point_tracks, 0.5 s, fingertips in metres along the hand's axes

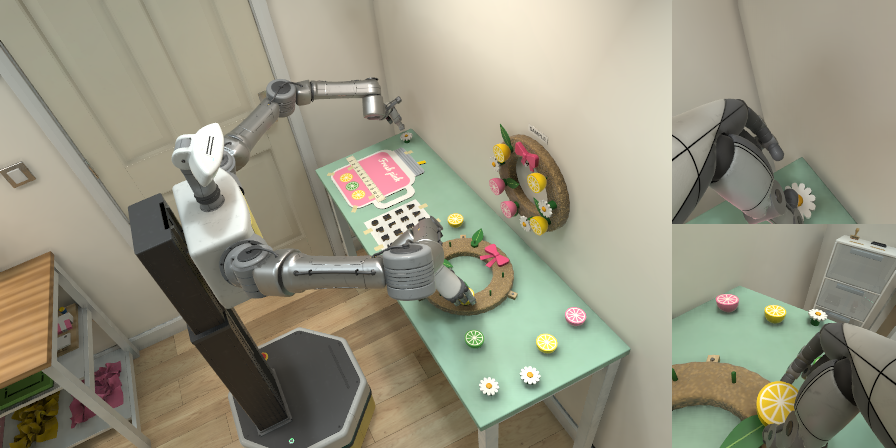R 367 200 1467, 53 43 73, 49 55 -68, 30, tips 13 18 134, 16 79 135, 7 49 68, -11 47 60. L 262 -401 2053, 64 49 59, 15 68 -72, 21, tips 15 -24 122, 17 -77 123, 7 -47 80, -11 -43 71. Base. Camera 1301, -21 -69 -70
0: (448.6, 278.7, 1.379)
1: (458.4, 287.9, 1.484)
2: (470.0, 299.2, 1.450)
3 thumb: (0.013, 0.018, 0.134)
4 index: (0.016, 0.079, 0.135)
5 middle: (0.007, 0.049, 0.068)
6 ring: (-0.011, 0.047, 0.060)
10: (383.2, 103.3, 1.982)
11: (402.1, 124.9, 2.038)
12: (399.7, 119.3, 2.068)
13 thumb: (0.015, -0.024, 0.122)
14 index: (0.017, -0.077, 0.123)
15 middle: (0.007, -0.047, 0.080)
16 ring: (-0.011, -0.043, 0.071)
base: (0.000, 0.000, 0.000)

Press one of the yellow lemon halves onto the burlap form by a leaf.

0: (448.6, 279.0, 1.380)
1: (457.2, 287.2, 1.488)
2: (470.8, 300.5, 1.448)
3 thumb: (0.012, 0.011, 0.134)
4 index: (0.015, 0.087, 0.135)
5 middle: (0.007, 0.048, 0.070)
6 ring: (-0.011, 0.046, 0.062)
10: (383.2, 103.3, 1.982)
11: (402.2, 124.9, 2.038)
12: (399.7, 119.3, 2.068)
13 thumb: (0.015, -0.025, 0.122)
